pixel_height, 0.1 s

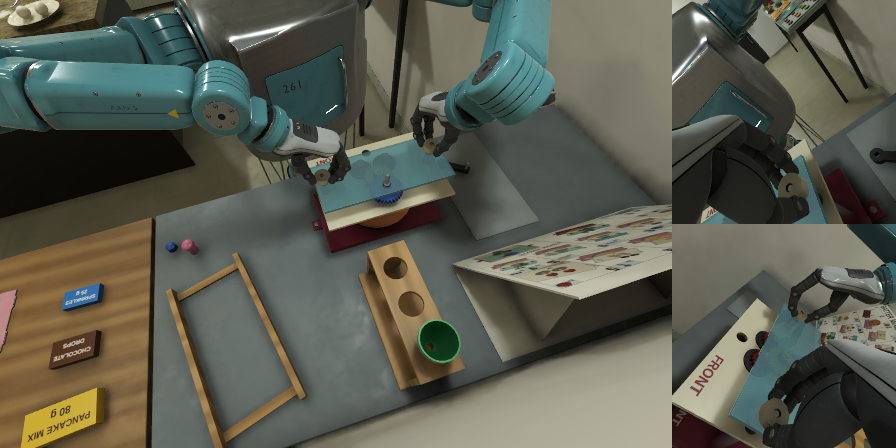R -60 432 351, 0 100 0, 99 0 12, 19, tips 11 28 124, 24 62 125, 6 62 125. L 146 433 412, -1 100 0, 44 1 -90, 19, tips 16 -29 124, 24 -65 125, 5 -63 124. Base. Camera 603, -7 87 49, 100 8 0

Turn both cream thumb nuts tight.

R322174172499531500485t513537483i497481493m499483492 L431143170500500499485t501465484i497518493m500513493 B500500500
